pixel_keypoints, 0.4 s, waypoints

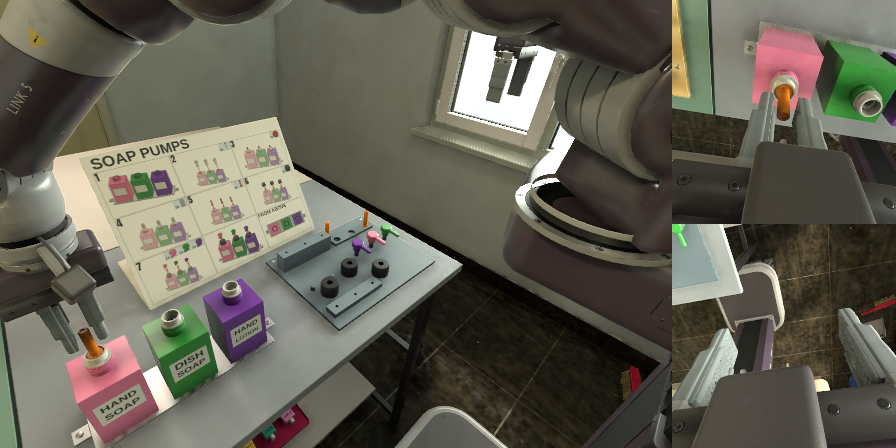R 372 -288 747, -4 83 56, 73 -35 58, 94. L -306 131 412, -5 84 55, 74 -34 58, 20. Base. Camera 519, 5 -83 -55

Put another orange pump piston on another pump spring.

R686210500 L203517473 B500500500
